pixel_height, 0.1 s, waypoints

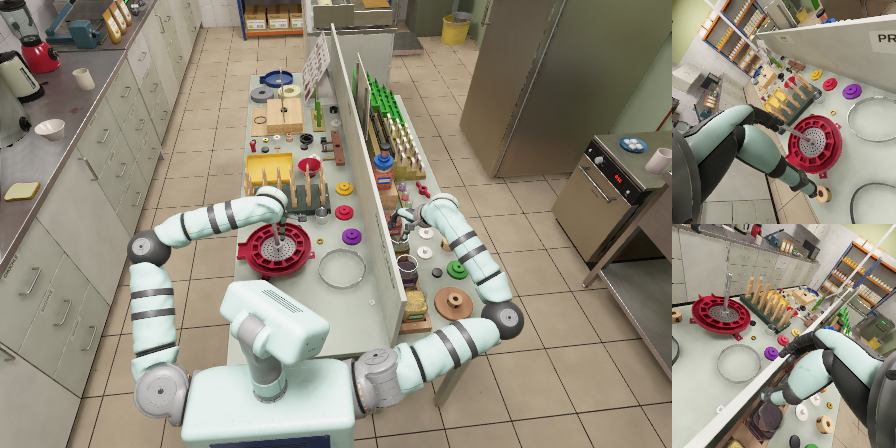R 181 862 751, -26 96 -9, -33 0 94, 49, tips 13 8 104, 18 70 105, 3 71 105. L -151 826 749, 0 100 0, 7 0 -100, 81, tips 13 10 103, 18 -89 104, 3 -90 105. Base. Camera 1221, 0 74 67, 100 0 0

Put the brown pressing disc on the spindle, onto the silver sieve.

R426252278497512511513t500495500i500507500m500506500 L283224395500500500500
